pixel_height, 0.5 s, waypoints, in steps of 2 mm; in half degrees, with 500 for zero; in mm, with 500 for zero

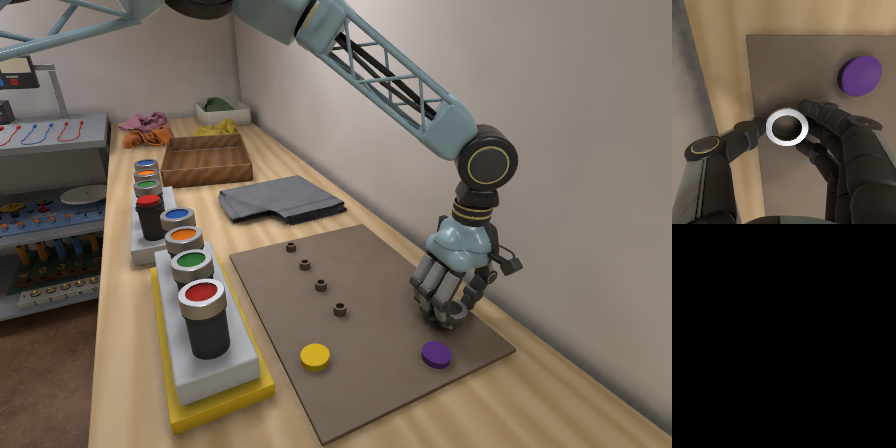R 220 443 538, 0 100 0, -91 0 -42, 52, tips 0 -35 175, 30 27 176, 0 41 178, -30 28 177. Camera 1279, 1 46 89, 100 -2 0

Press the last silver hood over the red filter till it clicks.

R449294428500500500484t500533488i500488497m500471494r500485496
